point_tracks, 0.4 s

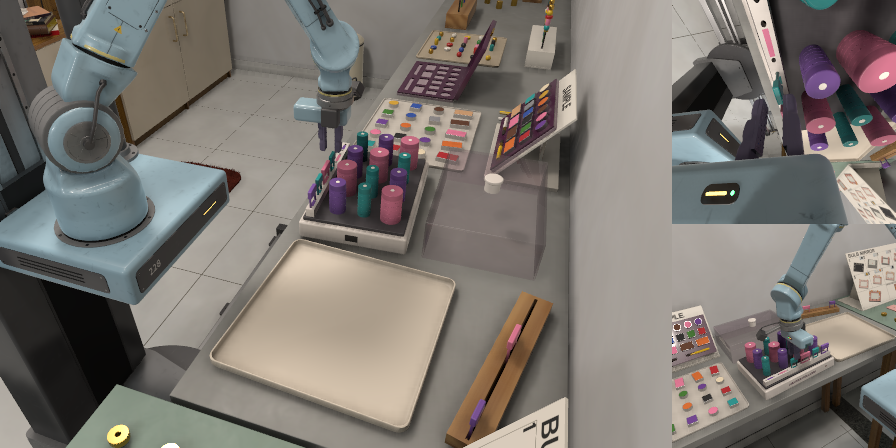R -1 -156 1057, 0 80 60, 96 16 -22, 19. Camera 633, 0 -79 -61
0: (333.9, 86.8, 0.985)
1: (324.9, 143.1, 1.061)
2: (343.7, 145.6, 1.053)

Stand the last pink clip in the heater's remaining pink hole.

0: (356.5, 81.0, 0.912)
1: (345.2, 141.6, 0.989)
2: (365.4, 144.7, 0.979)
